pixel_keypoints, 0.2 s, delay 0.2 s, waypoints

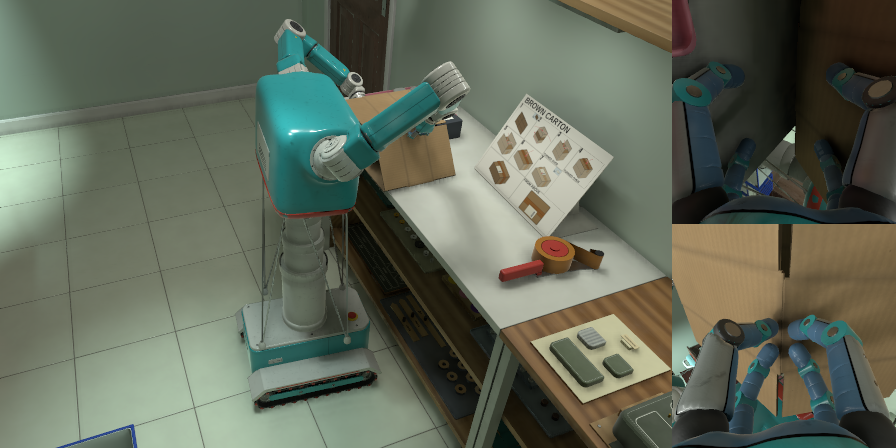R 254 -313 1955, -31 18 93, -42 85 -31, 18, tips 0 -16 124, 14 0 122, 0 15 123, -16 0 123. L 138 -347 2195, 37 88 -29, 80 -46 -38, 85, tips 0 50 123, 48 0 123, 0 -48 123, -50 0 123. Base. Camera 1112, 2 -79 -61

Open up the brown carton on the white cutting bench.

R599346485584343488575372485t500479499i527500499m500527499r480500500 L524320500549348499523372501t500500500i504500500m500496500r497500500 B500500500
